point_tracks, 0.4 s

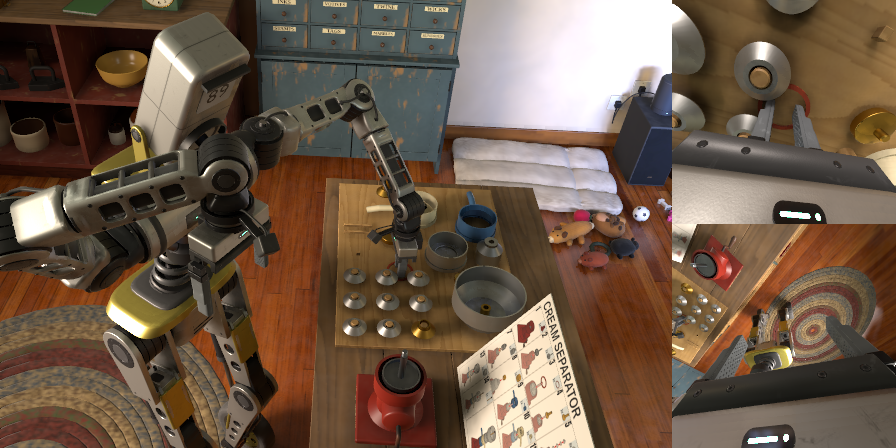R -147 83 969, -4 75 66, -57 52 -63, 110. L 168 115 1753, -4 75 66, -10 -66 75, 26. Base. Camera 2036, 4 -75 -66
0: (228.0, 217.7, 0.890)
1: (262.4, 255.7, 1.010)
2: (202.0, 307.6, 0.928)
10: (404.0, 232.9, 1.674)
11: (397.7, 260.9, 1.770)
12: (400.7, 273.3, 1.736)
base: (0.000, 0.000, 0.000)

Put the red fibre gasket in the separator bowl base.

0: (228.0, 217.7, 0.890)
1: (262.4, 255.7, 1.010)
2: (202.1, 307.7, 0.928)
10: (404.8, 230.9, 1.678)
11: (397.8, 257.2, 1.779)
12: (401.8, 273.4, 1.734)
